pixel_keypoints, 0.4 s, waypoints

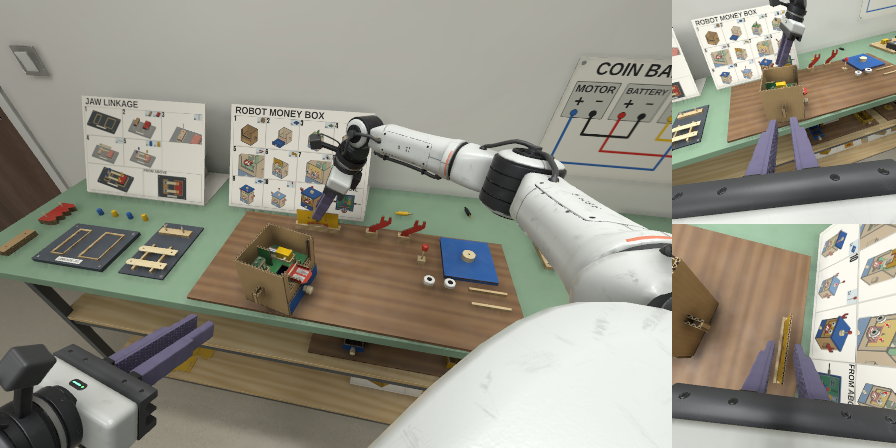R -43 -35 784, -40 58 71, 20 -70 68, 30. L -204 153 436, 34 -17 92, 92 25 -29, 20. Base. Head -39 40. Camera 558, 0 -77 -64

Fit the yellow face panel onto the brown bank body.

R499442519479496518484477517 L277736500372662500350647500 B500500500
